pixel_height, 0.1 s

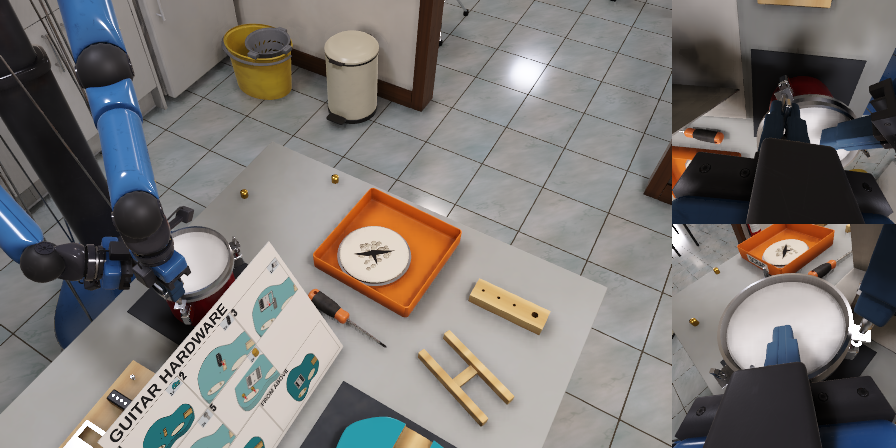R -372 946 668, 86 43 27, 30 0 -95, 0. L -336 917 584, 0 100 0, -79 0 61, 8. Base. Camera 1100, -3 78 63, 100 3 0

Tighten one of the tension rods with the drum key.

R167264147500500502501 L173291182500557500493 B500500500
